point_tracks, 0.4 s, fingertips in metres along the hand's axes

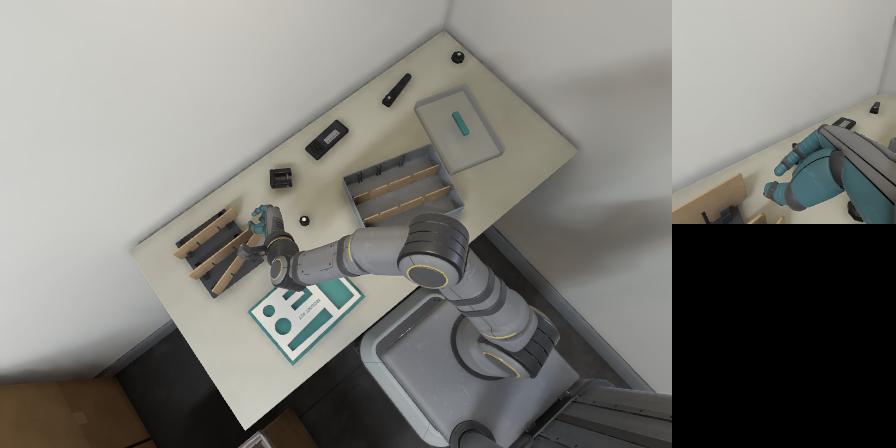R -190 -12 945, -68 -3 73, 31 -91 26, 3, tips 13 28 105, 13 51 105, 6 36 62. Base. Camera 992, -3 -31 -95
0: (283.3, 218.6, 0.858)
1: (250.5, 222.4, 0.942)
2: (254.3, 213.1, 0.948)
3 thumb: (0.013, 0.028, 0.105)
4 index: (0.013, 0.051, 0.105)
5 middle: (0.006, 0.036, 0.062)
base: (0.000, 0.000, 0.000)

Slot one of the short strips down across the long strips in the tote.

0: (254.0, 205.0, 0.873)
1: (224.2, 227.2, 0.946)
2: (223.6, 217.4, 0.953)
3 thumb: (0.013, 0.027, 0.105)
